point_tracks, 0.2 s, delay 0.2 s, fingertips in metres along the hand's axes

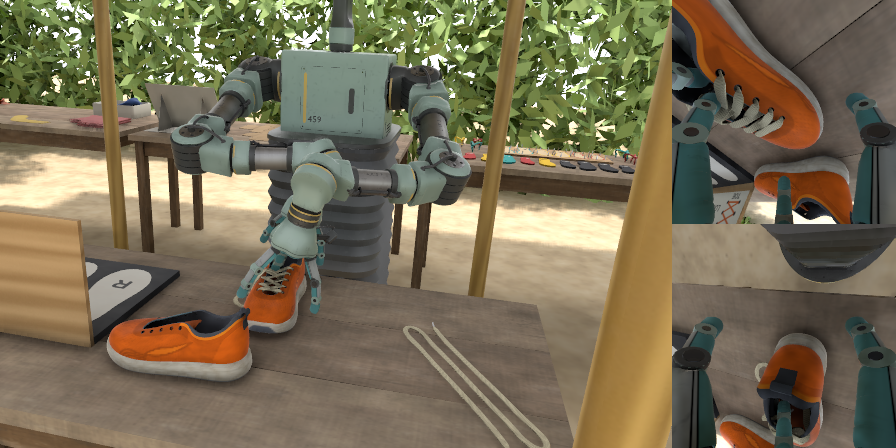R -111 71 1253, -33 88 33, 72 47 -52, 142, tips 0 -82 147, 71 41 147, -71 41 147. L -114 126 1072, -33 88 35, 88 42 -21, 142, tips 0 82 146, 71 -41 147, -71 -41 146. Base. Camera 535, 5 -95 -32
0: (303.3, 207.2, 1.213)
1: (263.8, 236.8, 1.295)
2: (311.3, 272.0, 1.211)
3 thumb: (0.000, -0.082, 0.147)
4 index: (0.071, 0.041, 0.147)
5 middle: (-0.071, 0.041, 0.147)
10: (295.8, 233.9, 1.030)
11: (313.2, 305.7, 1.055)
12: (242.0, 269.2, 1.089)
13 thumb: (0.000, 0.082, 0.146)
14 index: (0.071, -0.041, 0.147)
15 middle: (-0.071, -0.041, 0.146)
base: (0.000, 0.000, 0.000)

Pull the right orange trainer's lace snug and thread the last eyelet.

0: (303.2, 207.2, 1.213)
1: (263.9, 236.9, 1.295)
2: (311.3, 272.0, 1.211)
5 middle: (-0.070, 0.041, 0.147)
10: (294.8, 236.7, 1.033)
11: (312.2, 308.3, 1.057)
12: (241.2, 271.7, 1.091)
15 middle: (-0.072, -0.041, 0.147)
